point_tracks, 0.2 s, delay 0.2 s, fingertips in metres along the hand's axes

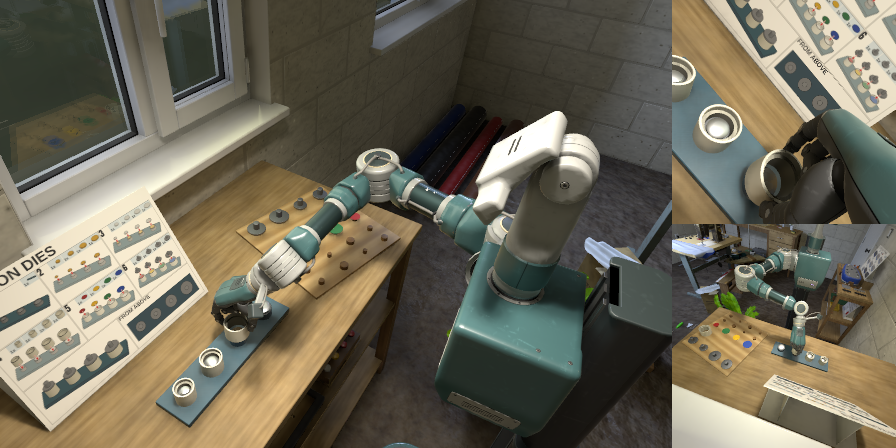R -218 216 987, -6 77 64, -98 -18 12, 31, tips 15 14 124, 15 76 125, 7 45 63, -10 42 56, -22 42 51. Base. Camera 889, 6 -76 -65
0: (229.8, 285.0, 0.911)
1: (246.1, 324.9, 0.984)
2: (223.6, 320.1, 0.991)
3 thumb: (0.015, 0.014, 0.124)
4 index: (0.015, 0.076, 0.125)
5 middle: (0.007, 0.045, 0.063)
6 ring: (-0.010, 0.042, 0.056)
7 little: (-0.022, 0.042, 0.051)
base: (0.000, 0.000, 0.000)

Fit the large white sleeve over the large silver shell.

0: (230.7, 291.0, 0.923)
1: (243.3, 329.3, 0.997)
2: (227.7, 325.9, 1.002)
3 thumb: (0.016, 0.030, 0.122)
4 index: (0.017, 0.063, 0.123)
6 ring: (-0.011, 0.042, 0.056)
7 little: (-0.022, 0.042, 0.050)
